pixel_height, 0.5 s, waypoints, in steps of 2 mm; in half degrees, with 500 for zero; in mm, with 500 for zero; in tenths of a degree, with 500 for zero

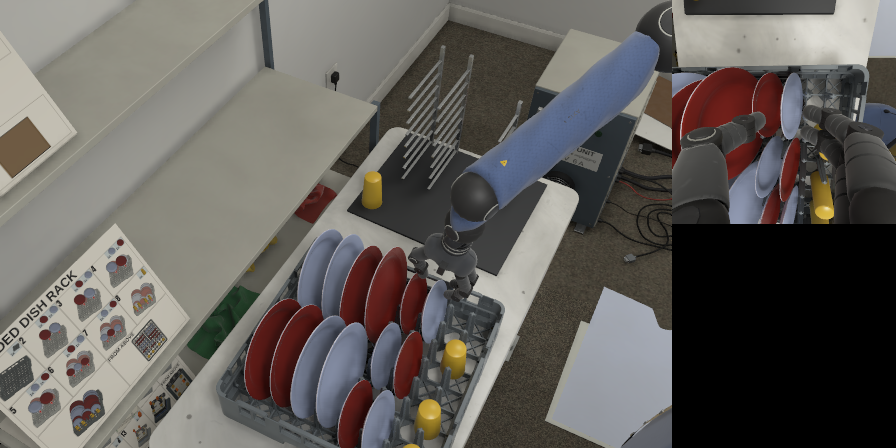R 214 1259 938, -7 97 22, 86 17 -48, 48, tips 0 -36 177, 15 34 178, -15 34 178. Base. Camera 2219, -1 75 66, 100 1 0

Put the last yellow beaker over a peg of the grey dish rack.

R415224479481556521532t500484500i500516500m500516500 B500500500
